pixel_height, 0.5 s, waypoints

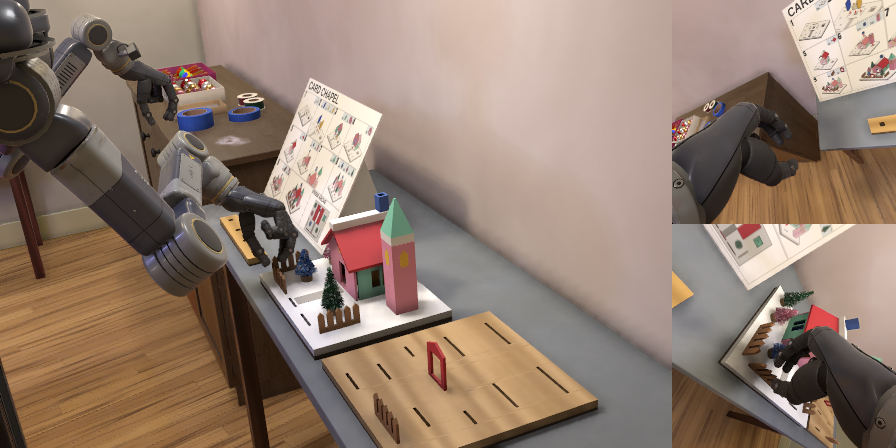R -166 576 1251, 17 91 -39, 92 -1 38, 15, tips 15 32 125, 24 61 125, 7 62 125, -10 40 65, -21 39 59. L -433 412 1686, 0 100 0, -70 0 -72, 28, tips 15 -25 124, 24 -68 125, 6 -68 125, -10 -40 66, -21 -39 59. Base. Camera 635, -4 39 92, 100 9 0

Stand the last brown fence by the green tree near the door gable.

R272268082500500500502t500499500i500501500m500501500r500500501l501500500 L159116223500500500499t500499500i500501500m500501500r500500500l500500500 B500500500
